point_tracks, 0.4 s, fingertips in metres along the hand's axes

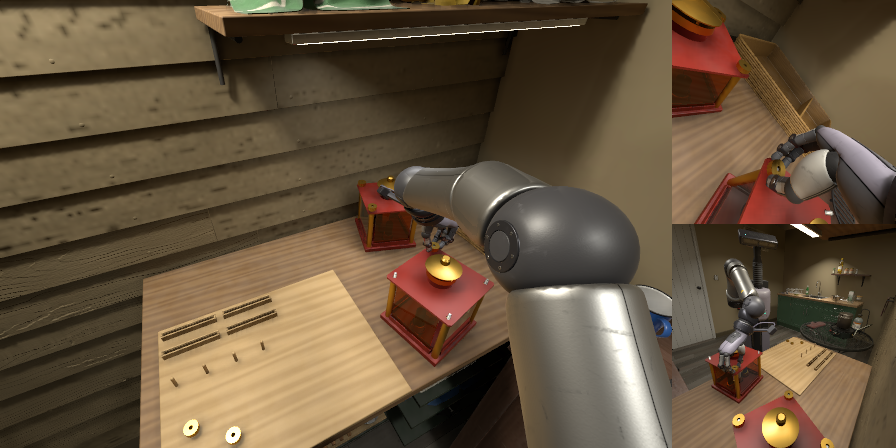R 211 45 657, 0 80 60, 88 -29 38, 14, tips 10 26 104, 21 51 105, 5 54 105, -8 36 47. Base. Camera 593, 0 -79 -61
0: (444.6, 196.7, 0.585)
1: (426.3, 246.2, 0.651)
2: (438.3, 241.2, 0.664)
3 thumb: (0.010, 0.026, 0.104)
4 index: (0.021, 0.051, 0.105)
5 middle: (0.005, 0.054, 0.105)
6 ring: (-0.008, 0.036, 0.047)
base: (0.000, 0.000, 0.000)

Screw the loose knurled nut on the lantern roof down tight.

0: (444.7, 196.4, 0.584)
1: (428.9, 244.9, 0.653)
2: (436.0, 242.1, 0.661)
3 thumb: (0.019, 0.047, 0.096)
4 index: (0.018, 0.042, 0.101)
5 middle: (0.005, 0.043, 0.100)
